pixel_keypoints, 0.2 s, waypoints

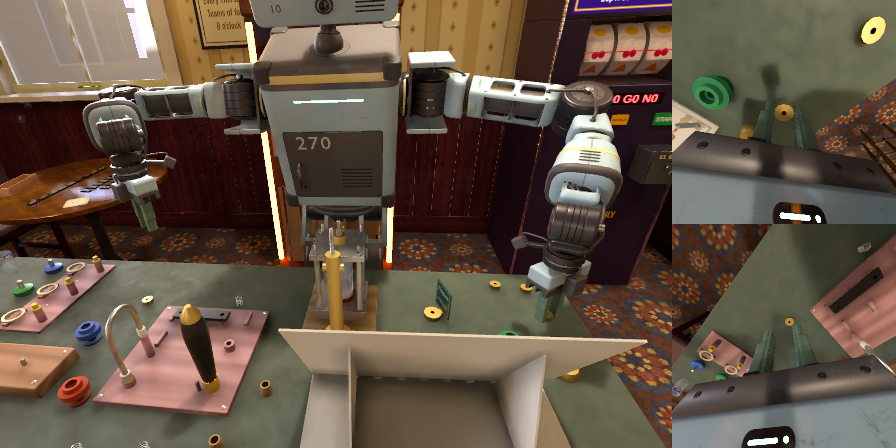R -447 -1 860, 5 88 47, 78 27 -57, 26. L 434 183 742, 4 89 46, 91 -22 34, 25. Base. Camera 1346, -5 -88 -47

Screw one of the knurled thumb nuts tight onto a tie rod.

R297427499 L676520477668594476661600485 B499500500
